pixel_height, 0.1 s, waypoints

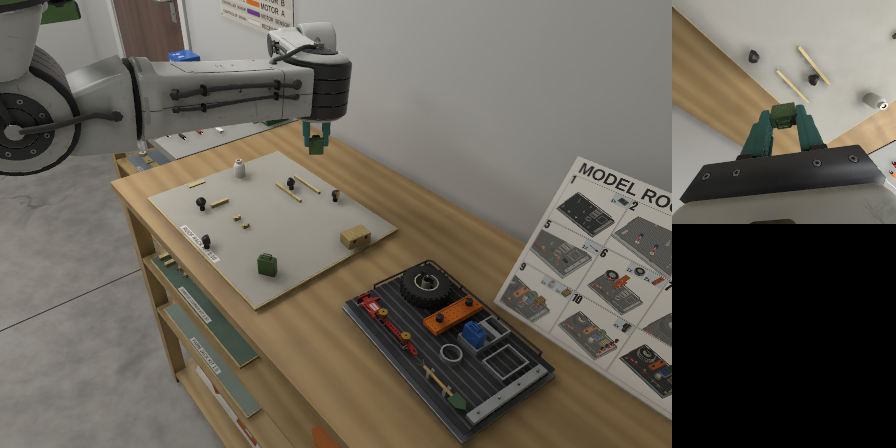R -30 514 1009, 0 100 0, -99 0 -12, 34. Base. Camera 649, 2 60 80, 100 -3 0

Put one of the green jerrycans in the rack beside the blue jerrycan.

R315138136500501500494 B500488500
